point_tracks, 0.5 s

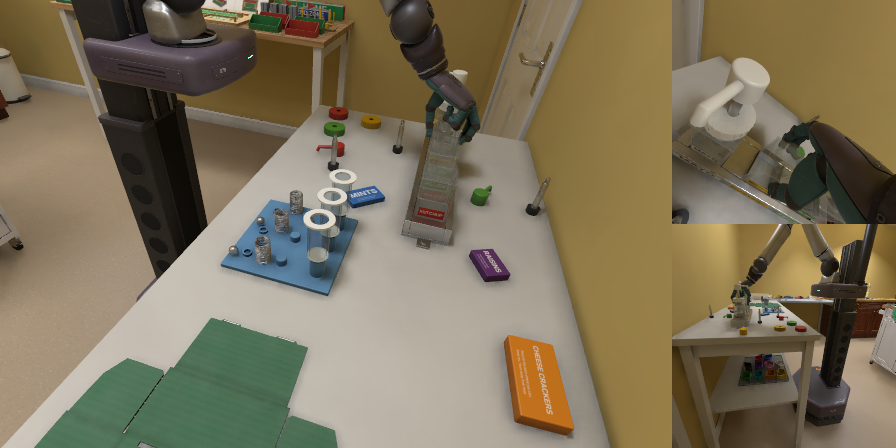R 236 -195 785, -7 77 64, 96 23 -17, 51, tips 15 16 124, 25 82 125, 6 82 125, -10 43 56, -22 42 51. Base. Camera 1289, 7 -77 -63
0: (460.3, 76.0, 0.709)
1: (427.7, 129.9, 0.791)
2: (460.8, 136.0, 0.779)
3: (0.015, 0.016, 0.124)
4: (0.025, 0.082, 0.125)
5: (0.006, 0.082, 0.125)
6: (-0.010, 0.043, 0.056)
7: (-0.022, 0.042, 0.051)
base: (0.000, 0.000, 0.000)

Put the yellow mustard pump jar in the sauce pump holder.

0: (461.3, 74.2, 0.707)
1: (431.8, 129.0, 0.788)
2: (458.1, 133.9, 0.778)
3: (0.019, 0.057, 0.109)
4: (0.022, 0.058, 0.120)
5: (0.006, 0.059, 0.118)
6: (-0.010, 0.043, 0.055)
7: (-0.021, 0.041, 0.051)
